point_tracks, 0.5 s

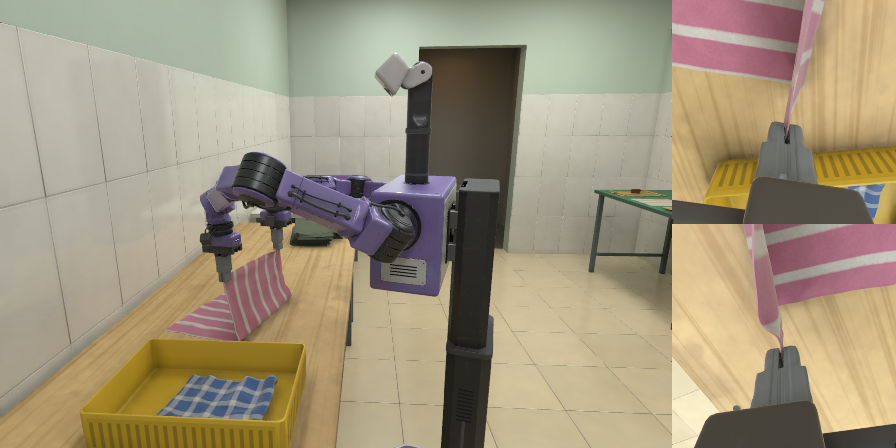R -198 75 1468, 4 97 23, -94 -4 34, 2. L -304 145 1182, 3 97 23, 94 5 -34, 2. Base. Camera 616, -1 -97 -24
0: (274.4, 210.4, 1.441)
1: (279.8, 245.1, 1.465)
2: (274.1, 244.7, 1.472)
10: (220.0, 233.4, 1.154)
11: (227.6, 276.1, 1.178)
12: (220.7, 275.3, 1.186)
base: (0.000, 0.000, 0.000)

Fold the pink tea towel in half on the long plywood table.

0: (280.7, 210.9, 1.433)
1: (285.9, 245.8, 1.457)
2: (280.6, 245.4, 1.464)
10: (227.8, 234.4, 1.146)
11: (235.8, 277.4, 1.169)
12: (227.8, 276.6, 1.178)
base: (0.021, 0.000, 0.000)
